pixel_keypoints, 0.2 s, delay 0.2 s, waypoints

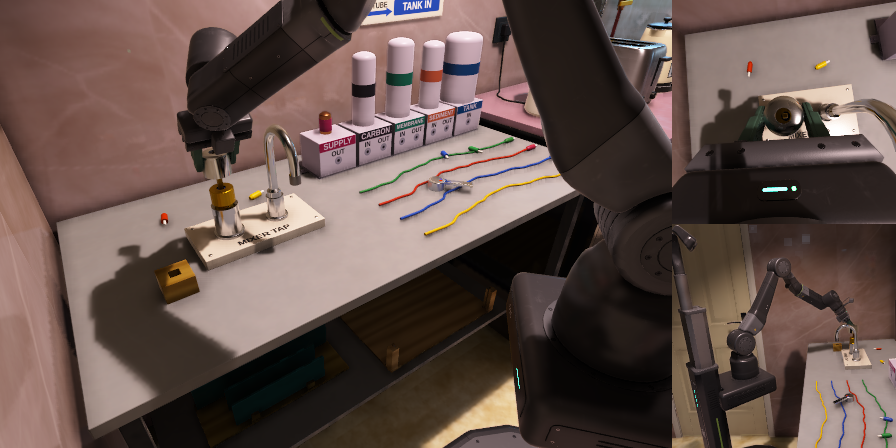R -224 -118 760, -26 46 85, 86 -30 42, 52. Camera 485, -3 -84 -54

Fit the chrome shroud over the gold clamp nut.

R381342507364413508396402503
